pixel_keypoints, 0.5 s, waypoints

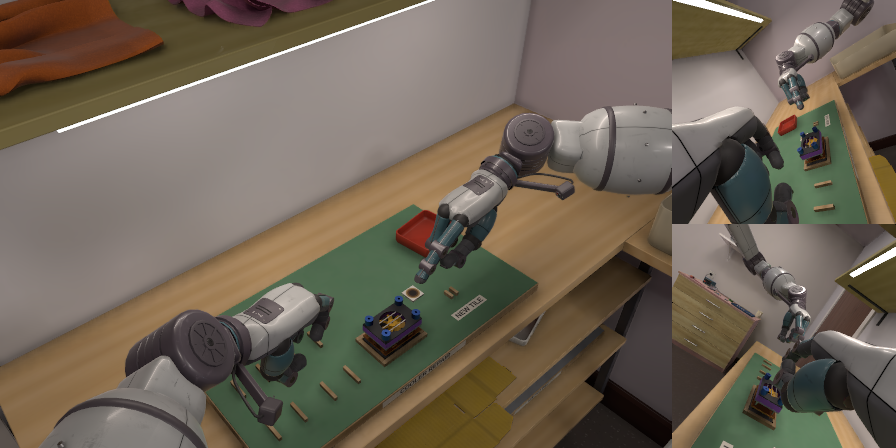R 173 71 997, -35 88 31, -69 -2 -72, 0, tips 45 95 119, 40 137 150, 8 50 80. L -39 173 842, 20 54 82, -47 79 -40, 10, tips 24 -37 133, 26 -81 135, 9 -54 93. Base. Camera 799, -3 -78 -63

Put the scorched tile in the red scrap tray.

R635465500621562529586565470t477393533i483493503m501504513 L447632500464703499477670501t500500500m500500500 B500500500
